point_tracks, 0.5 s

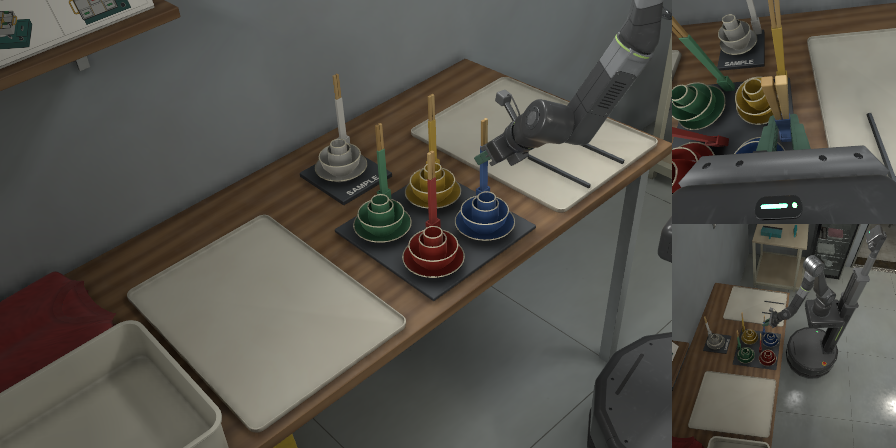R 326 -148 1720, -37 23 90, 77 -47 43, 17. Base. Camera 1155, -11 -77 -63
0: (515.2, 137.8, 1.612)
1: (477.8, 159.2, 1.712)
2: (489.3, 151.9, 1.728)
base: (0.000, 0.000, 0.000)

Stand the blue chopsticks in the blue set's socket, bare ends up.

0: (515.2, 138.4, 1.614)
1: (474.8, 161.6, 1.709)
2: (492.2, 150.6, 1.734)
